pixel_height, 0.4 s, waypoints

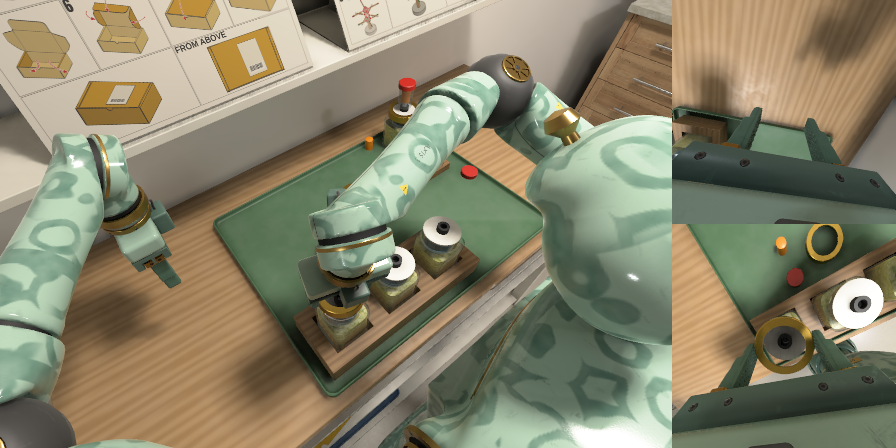R -13 491 254, -8 98 20, 93 1 36, 76. L -295 482 300, -1 100 -1, -59 0 81, 60. Base. Camera 662, -3 79 61, 100 4 0

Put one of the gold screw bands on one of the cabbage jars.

R339294152500500500490 L163264179500500501500 B500500501
